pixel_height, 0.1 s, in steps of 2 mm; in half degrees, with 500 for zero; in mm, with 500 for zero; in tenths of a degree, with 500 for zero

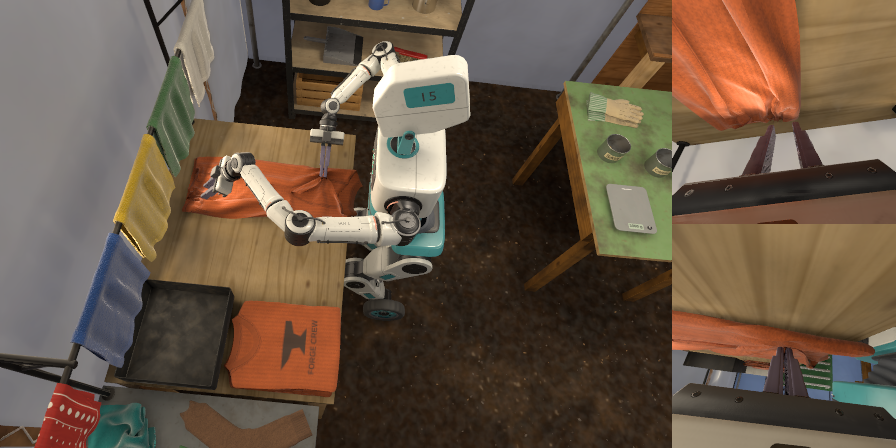R 33 1468 966, -8 53 -84, 100 1 -9, 4. L -384 1395 831, -61 79 5, -8 0 -100, 32. Base. Camera 2304, 5 89 45, 100 -6 0

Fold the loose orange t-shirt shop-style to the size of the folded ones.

R322174417503500499502 L206190455
